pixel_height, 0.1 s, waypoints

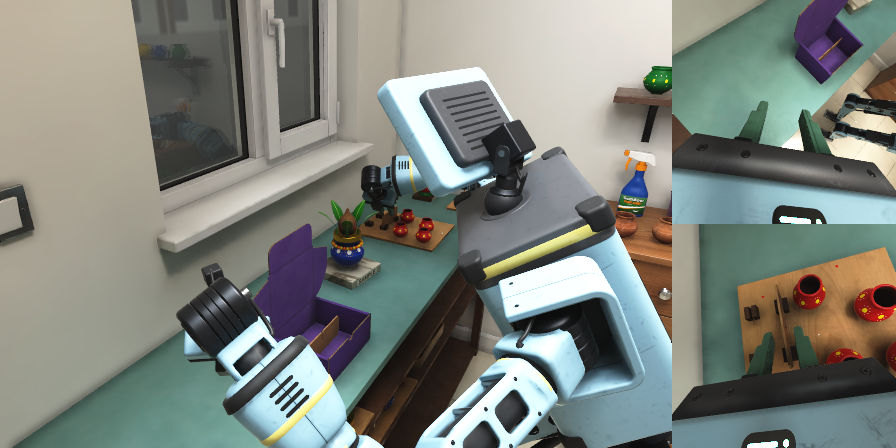R 182 678 1661, 32 77 56, 87 0 -50, 28. L -153 490 620, -7 76 64, 99 0 10, 44. Base. Camera 752, 0 40 92, 100 0 0

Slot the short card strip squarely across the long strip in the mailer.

R387215054500500500500 L236353263501500500500 B499500500
